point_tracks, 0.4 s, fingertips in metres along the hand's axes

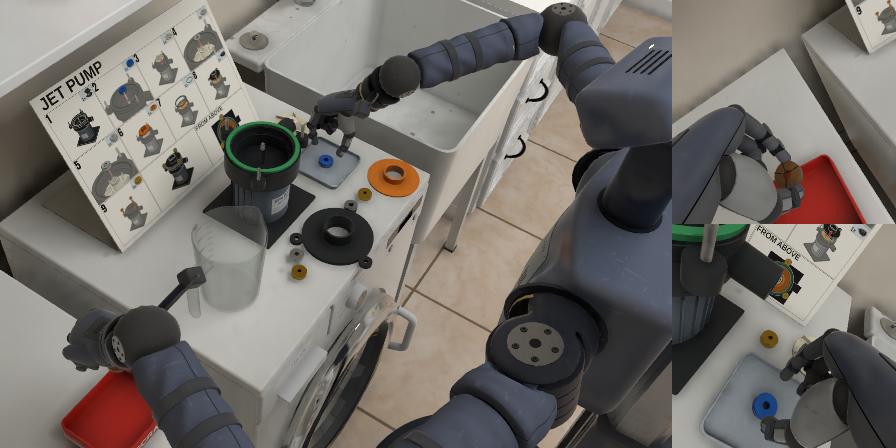R -16 -155 1473, -16 73 67, -87 -43 26, 25, tips 15 19 125, 15 75 126, 7 43 74, -10 41 66, -21 39 59. L -300 183 1035, -4 58 82, 85 45 -28, 13, tips 15 -27 124, 15 -66 125, 6 -45 64, -10 -43 56, -22 -42 51. Base. Camera 1059, 11 -65 -75
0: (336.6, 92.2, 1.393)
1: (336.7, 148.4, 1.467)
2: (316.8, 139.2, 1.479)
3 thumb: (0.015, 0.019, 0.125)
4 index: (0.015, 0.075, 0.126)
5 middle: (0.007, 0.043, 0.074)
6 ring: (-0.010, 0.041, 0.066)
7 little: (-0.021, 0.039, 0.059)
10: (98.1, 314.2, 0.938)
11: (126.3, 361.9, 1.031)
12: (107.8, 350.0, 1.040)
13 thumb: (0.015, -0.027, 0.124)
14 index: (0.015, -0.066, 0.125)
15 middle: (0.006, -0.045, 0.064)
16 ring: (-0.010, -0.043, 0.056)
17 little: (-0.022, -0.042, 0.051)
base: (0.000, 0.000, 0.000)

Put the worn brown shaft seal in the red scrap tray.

0: (336.7, 92.1, 1.393)
1: (336.7, 148.4, 1.467)
2: (316.8, 139.2, 1.479)
10: (89.2, 343.1, 0.942)
11: (114.3, 385.6, 1.037)
12: (103.1, 378.3, 1.043)
13 thumb: (0.016, -0.037, 0.122)
14 index: (0.016, -0.056, 0.123)
15 middle: (0.006, -0.045, 0.063)
16 ring: (-0.011, -0.043, 0.056)
17 little: (-0.022, -0.042, 0.050)
